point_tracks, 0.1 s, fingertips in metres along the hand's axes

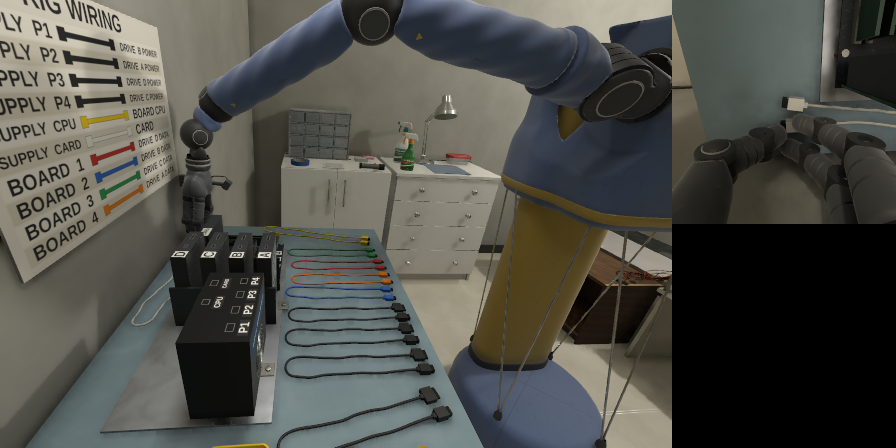R -387 14 861, -14 91 40, 0 40 -91, 0, tips 0 -8 176, 15 18 178, -15 6 178. Base. Camera 1231, 7 -91 -41
0: (198.4, 187.9, 0.813)
1: (201.6, 226.3, 0.870)
2: (198.7, 229.2, 0.852)
3 thumb: (0.000, -0.008, 0.176)
4 index: (0.015, 0.018, 0.178)
5 middle: (-0.015, 0.006, 0.178)
base: (0.000, 0.000, 0.000)

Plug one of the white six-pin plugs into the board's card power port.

0: (198.3, 187.9, 0.813)
1: (201.8, 226.1, 0.871)
2: (198.4, 229.5, 0.850)
3 thumb: (0.000, -0.015, 0.176)
4 index: (0.015, 0.014, 0.178)
5 middle: (-0.015, 0.014, 0.178)
